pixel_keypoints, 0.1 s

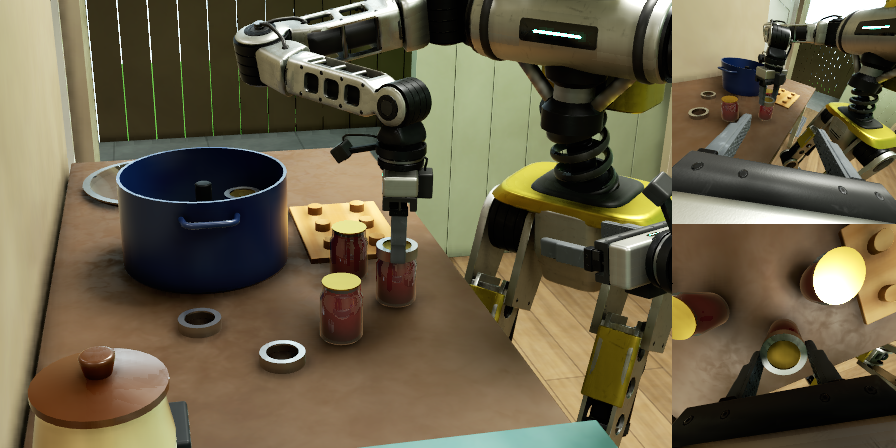R 89 30 1374, 0 92 38, 6 -38 92, 57. L 288 18 1130, -52 -16 84, 85 -20 49, 88. Base. Camera 637, 0 -92 -38

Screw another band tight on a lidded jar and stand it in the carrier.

R563401498561535500561506496 L825549500 B500500500
